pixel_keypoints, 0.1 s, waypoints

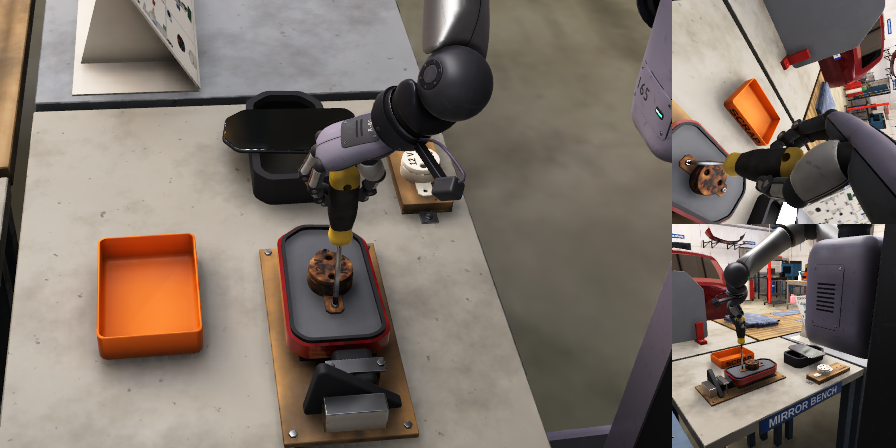R 5 -32 1147, -5 52 86, -100 -3 -4, 26, tips 12 17 104, 20 55 105, 5 56 104, -8 36 46. Base. Camera 969, 6 -74 -67

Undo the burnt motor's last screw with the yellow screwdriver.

R543347511518445509499466494t504528491i498488496m499489496r500500500 B500500500
